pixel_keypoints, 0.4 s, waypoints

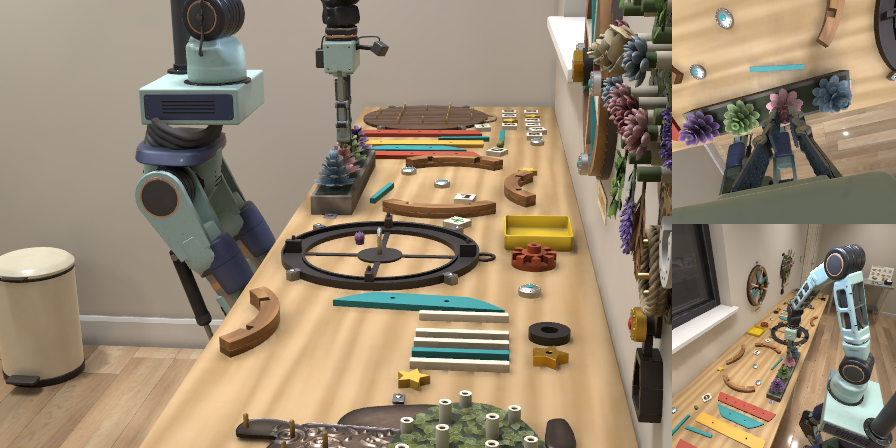R 16 -189 2130, 3 96 29, -14 29 -95, 16. Base. Camera 1368, -3 -96 -29

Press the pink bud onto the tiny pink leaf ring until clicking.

R505276501508361499506366502
